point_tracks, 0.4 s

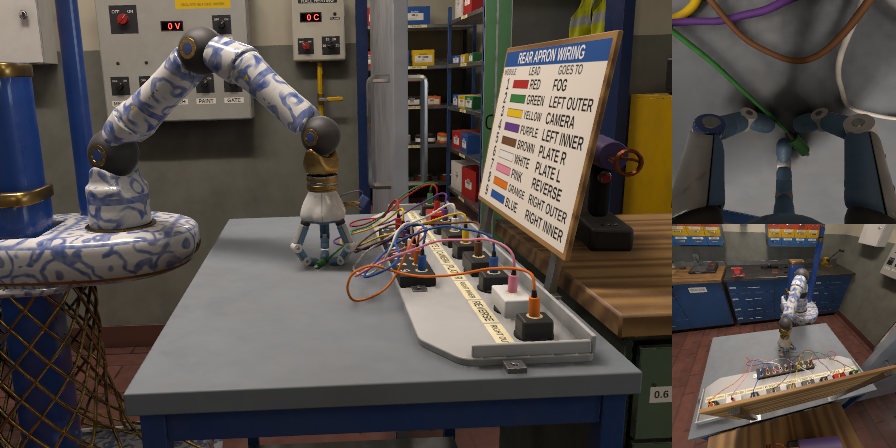R -23 80 1239, 2 97 23, -2 23 -97, 24, tips 0 -20 132, 17 10 132, -17 10 132. Base. Camera 1203, -3 -97 -22
0: (321.7, 203.7, 1.212)
1: (323.8, 260.5, 1.261)
2: (323.0, 267.0, 1.218)
3: (0.000, -0.020, 0.132)
4: (0.017, 0.010, 0.132)
5: (-0.017, 0.010, 0.132)
base: (0.000, 0.000, 0.000)

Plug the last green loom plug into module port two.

0: (321.7, 204.4, 1.213)
1: (323.9, 261.5, 1.259)
2: (323.1, 267.3, 1.221)
3: (0.000, -0.017, 0.133)
4: (0.015, 0.009, 0.133)
5: (-0.015, 0.009, 0.133)
